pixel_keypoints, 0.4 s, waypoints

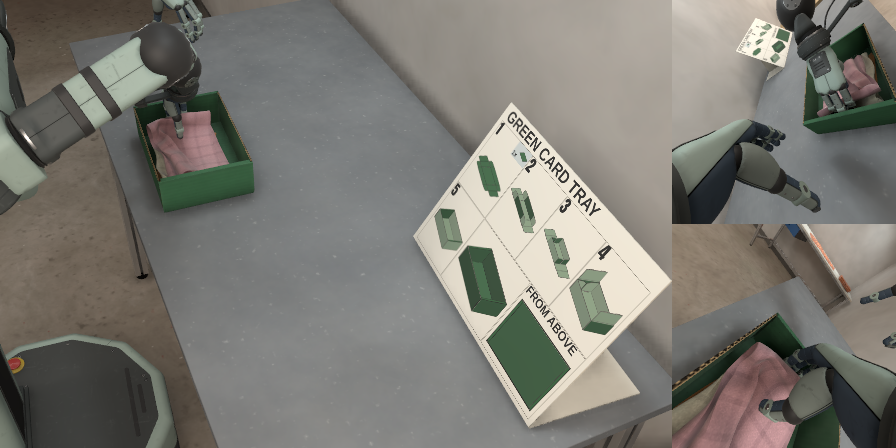R -320 -196 1567, 1 78 63, -36 -58 73, 42, tips 12 13 104, 18 66 105, 4 70 104, -10 66 102. L -335 -398 1613, -2 73 69, -89 -32 32, 79, tips 13 6 104, 17 -85 105, 3 -85 105, -10 -86 102. Base. Camera 982, 2 -73 -68

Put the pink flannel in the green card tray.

R332272501344362503338342500t500500500i500500500m499496501 L331137500320205499358220501t500500501i500499500m500500500r500500500
